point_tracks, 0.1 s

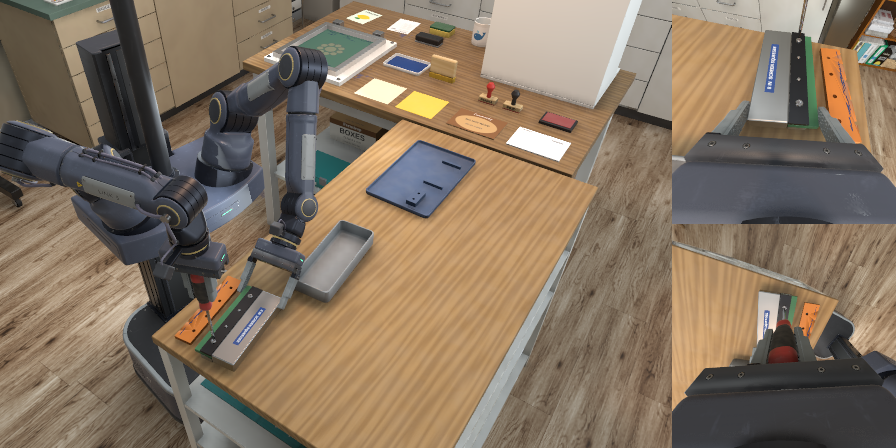R -255 130 1080, 0 75 66, -97 -15 17, 29. L -168 163 1283, -37 91 -17, -89 -30 33, 96. Camera 996, 1 -75 -66
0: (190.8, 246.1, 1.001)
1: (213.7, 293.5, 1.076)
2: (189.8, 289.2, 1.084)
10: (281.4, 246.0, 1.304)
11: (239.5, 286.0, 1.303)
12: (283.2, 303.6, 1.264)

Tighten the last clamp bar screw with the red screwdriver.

0: (190.3, 247.7, 1.001)
1: (206.8, 291.9, 1.083)
2: (196.1, 293.1, 1.081)
10: (281.3, 245.9, 1.303)
11: (241.1, 286.6, 1.301)
12: (281.4, 302.9, 1.266)
